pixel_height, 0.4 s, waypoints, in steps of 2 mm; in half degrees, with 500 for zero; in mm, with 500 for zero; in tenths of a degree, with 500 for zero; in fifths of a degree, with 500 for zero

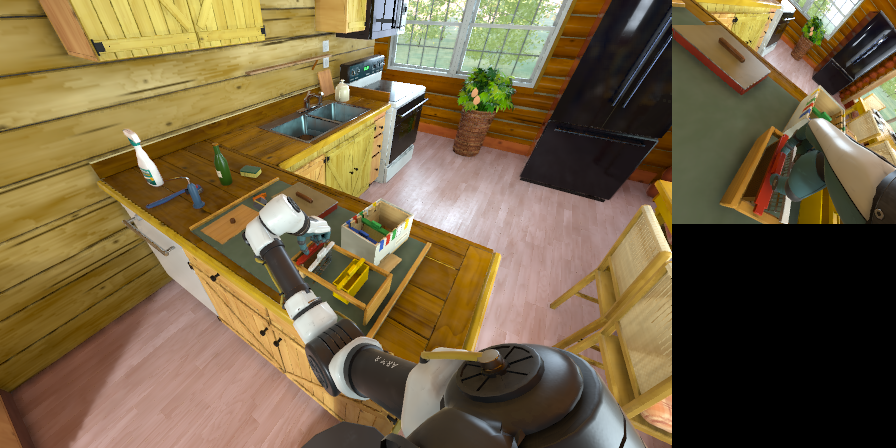R -69 559 550, 0 100 0, 59 0 81, 19, tips 15 23 124, 14 69 125, 7 44 69, -10 40 61, -21 40 55. Base. Head -36 40. Camera 1518, 0 65 76, 100 0 0

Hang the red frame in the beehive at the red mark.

R310226516500500500485t501514497i502488497m500500495r500501496l500500498 E500500
